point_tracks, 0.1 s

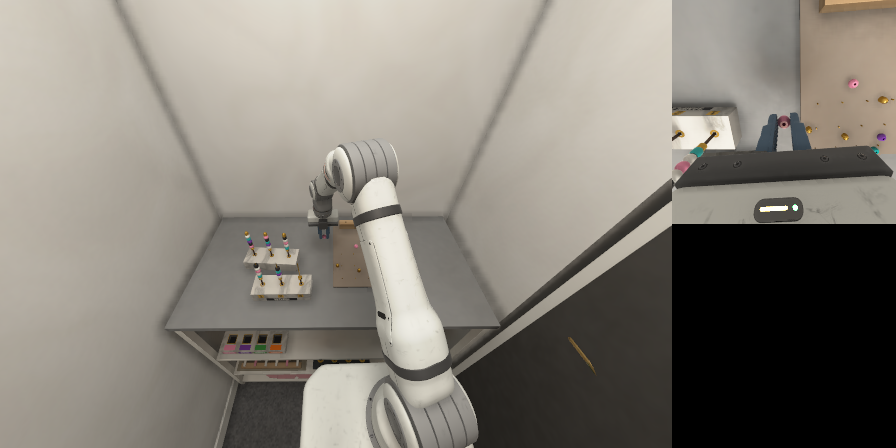R -47 45 900, 0 72 70, 100 -2 2, 16. Base. Camera 1617, 0 -72 -69
0: (321.9, 211.8, 0.817)
1: (318.7, 234.4, 0.900)
2: (327.7, 234.2, 0.901)
base: (0.000, 0.000, 0.000)

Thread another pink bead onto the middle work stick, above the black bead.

0: (312.2, 213.2, 0.772)
1: (309.8, 236.9, 0.855)
2: (319.1, 236.7, 0.856)
